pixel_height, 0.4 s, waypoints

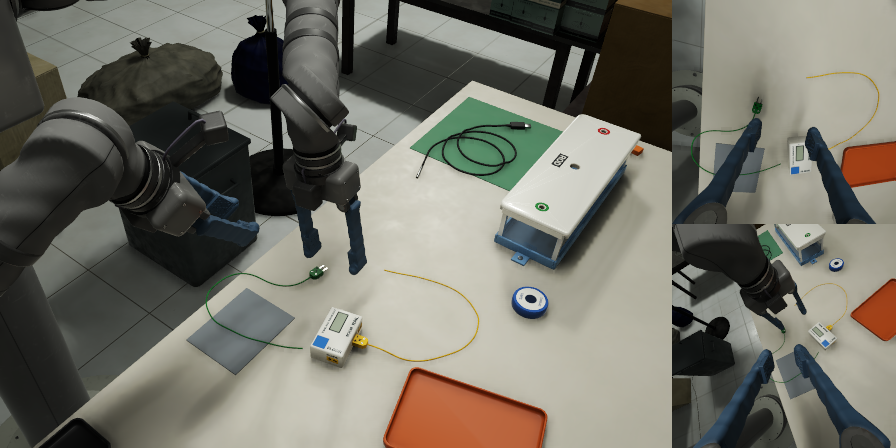R -121 547 604, 43 76 49, 60 16 -78, 31. L 3 699 700, 13 99 -6, 82 -14 -55, 66. Camera 784, 1 67 74, 100 -1 0

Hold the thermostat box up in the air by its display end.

R281248116507491473500 L352270082457486538500
